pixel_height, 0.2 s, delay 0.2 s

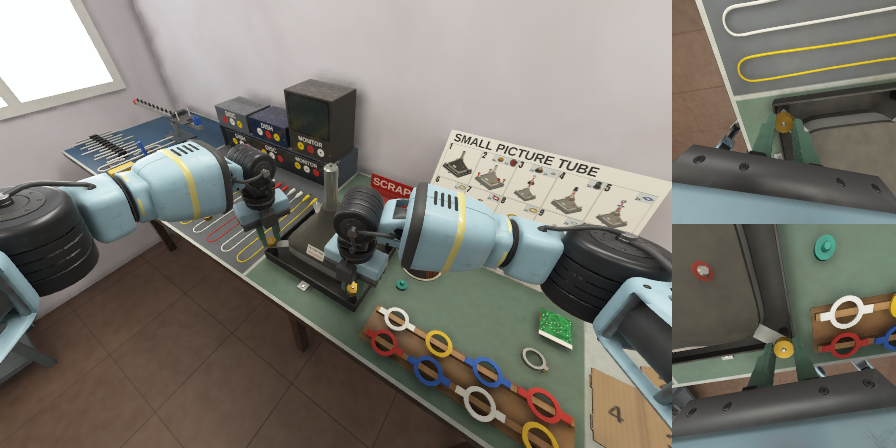R 36 484 304, 0 100 -1, 85 0 -52, 25. L -164 479 440, 0 100 0, 83 0 56, 23. Base. Head 0 44. Camera 554, 0 70 72, 100 0 0

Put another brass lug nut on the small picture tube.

R352286070500602499510 L270238074500602500510 B500500500
